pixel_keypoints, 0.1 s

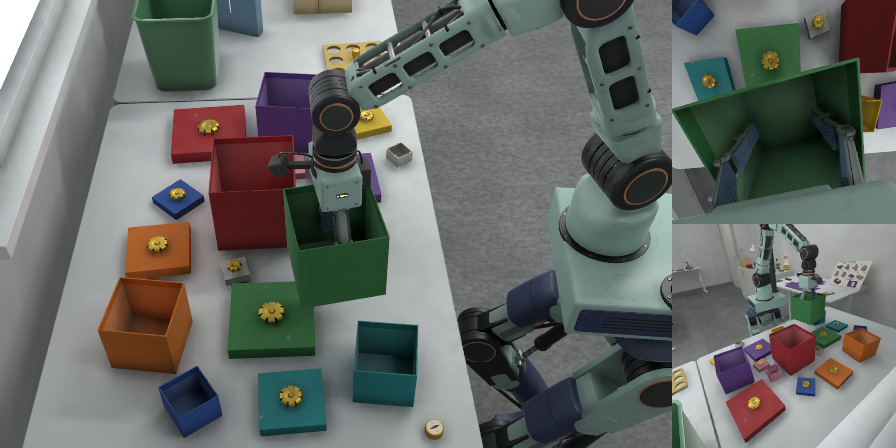R 0 33 1216, 1 70 71, -22 -69 69, 93. Base. Camera 1857, 0 -70 -71

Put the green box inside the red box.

R498448500507570499491491501 B510498505
